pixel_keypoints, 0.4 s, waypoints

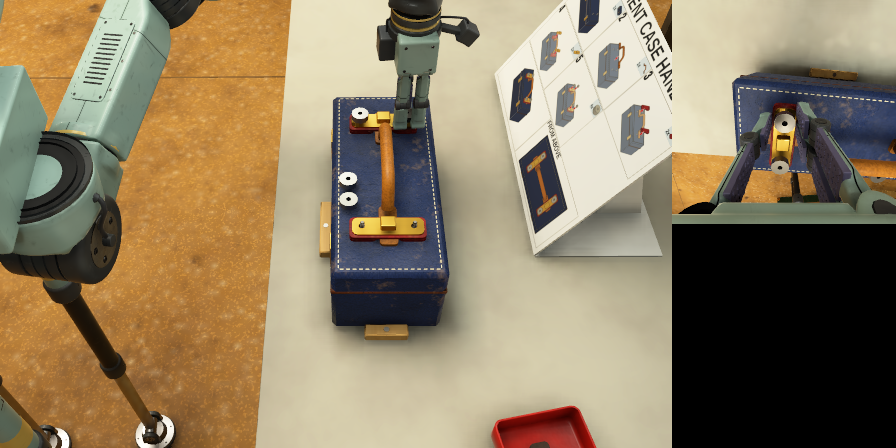R 104 -168 994, 1 62 78, 8 78 -62, 29. Base. Camera 1639, -1 -62 -78

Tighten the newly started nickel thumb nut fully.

R576224499560318493579336506 B500500500
